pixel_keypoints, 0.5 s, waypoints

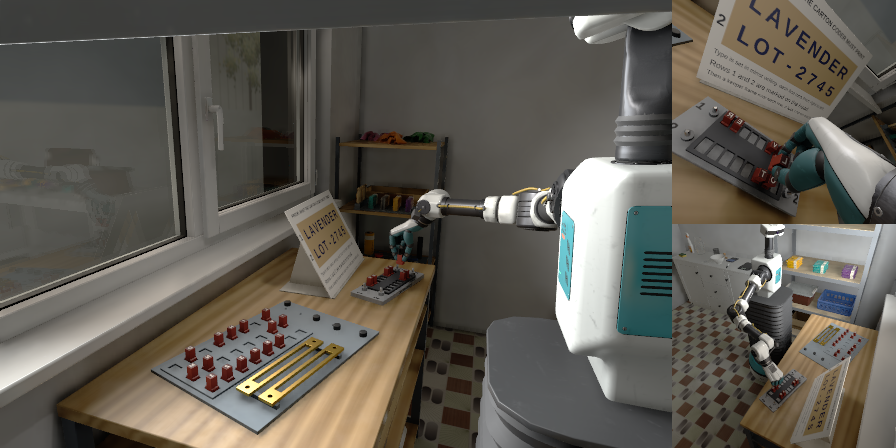R 212 108 1393, -2 97 24, -81 -16 57, 5, tips 15 32 125, 16 59 126, 6 43 69, -10 41 62, -22 40 56. Base. Camera 544, 2 -97 -25

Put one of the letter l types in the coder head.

R574499522574551523570550519t500504499i500496499m500500501r500500500l500500500 B500500500
